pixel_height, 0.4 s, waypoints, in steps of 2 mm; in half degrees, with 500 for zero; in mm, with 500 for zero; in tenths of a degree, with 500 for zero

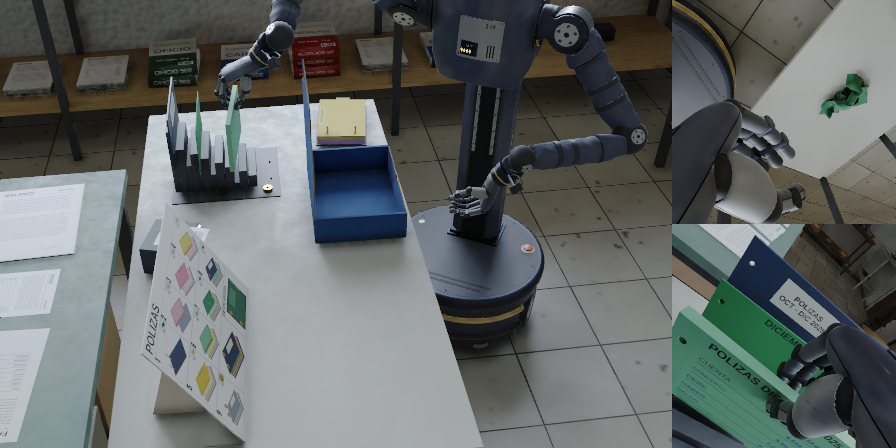R -285 1034 1810, -16 99 -2, -98 -16 -13, 6, tips 16 38 124, 20 60 125, 4 58 125, -13 58 121, -27 57 109. L 301 1309 1736, -97 21 9, -21 -98 2, 24, tips 15 -28 124, 21 -66 125, 4 -66 125, -12 -67 122, -28 -69 109. Base. Camera 2046, -1 62 78, 100 2 0

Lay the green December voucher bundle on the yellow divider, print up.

R245088514506498468494t502529487i500483494m500493497r501499500l500499501 L453203368500500500501t500500500i500500500m500500500r500500500l500500500 B500500500
